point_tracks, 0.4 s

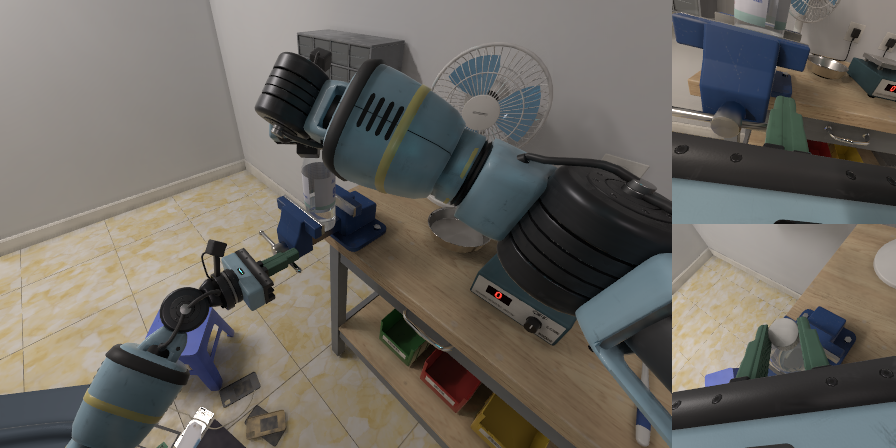R -35 -155 536, 6 -5 100, 100 4 -6, 30. L -89 64 581, 76 -37 54, 65 49 -58, 0. Camera 494, 0 -77 -64
0: (305.7, 120.8, 0.417)
1: (302.9, 140.0, 0.538)
2: (329.3, 140.5, 0.535)
10: (234.9, 283.1, 0.517)
11: (293.7, 257.3, 0.576)
12: (288.2, 251.9, 0.587)

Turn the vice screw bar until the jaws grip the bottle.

0: (305.8, 121.0, 0.418)
1: (310.8, 140.4, 0.538)
2: (321.4, 140.6, 0.537)
10: (238.7, 298.7, 0.576)
11: (291.7, 273.8, 0.635)
12: (286.6, 268.6, 0.646)
